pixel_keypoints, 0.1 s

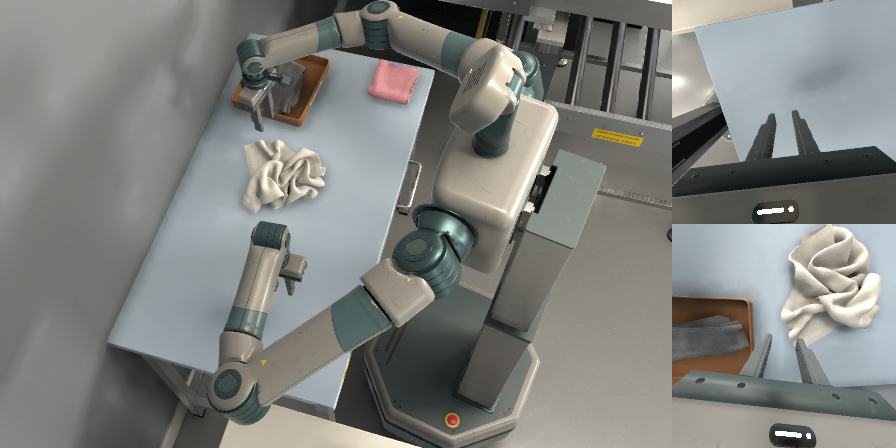R -205 -296 2051, 3 50 87, -47 78 -43, 45. L -130 155 1761, 4 47 88, -96 -24 17, 30. Base. Camera 2609, -4 -47 -88

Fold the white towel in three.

R406329507418355507407379508 L441562500
